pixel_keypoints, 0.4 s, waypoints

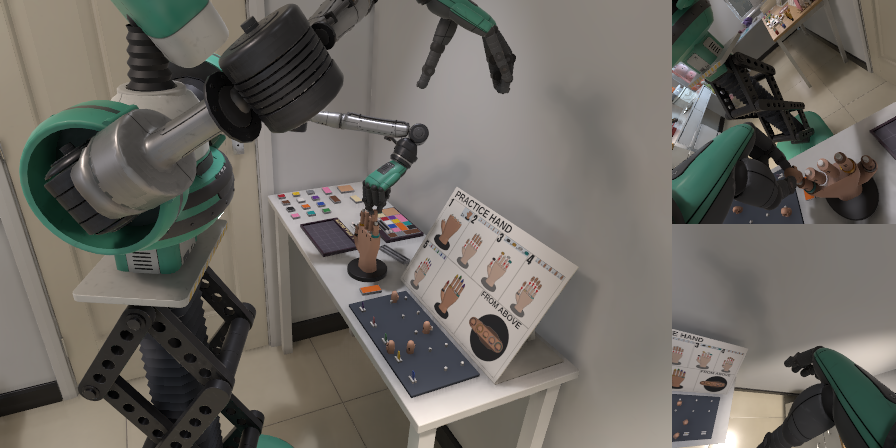R 194 -220 763, -2 88 47, 100 4 -4, 96, tips 15 -12 123, 21 106 124, 4 106 125, -13 107 122, -28 104 102. L 105 -38 1306, -2 89 45, 88 -19 43, 1, tips 15 -36 124, 16 -58 125, 7 -45 63, -10 -43 56, -22 -42 51. Base. Camera 792, 1 -88 -47

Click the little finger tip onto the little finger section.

R635160500586286500661289500 L543414498543477497538478500t502488496i502512496m500501501r500500500l501501500 B501501500
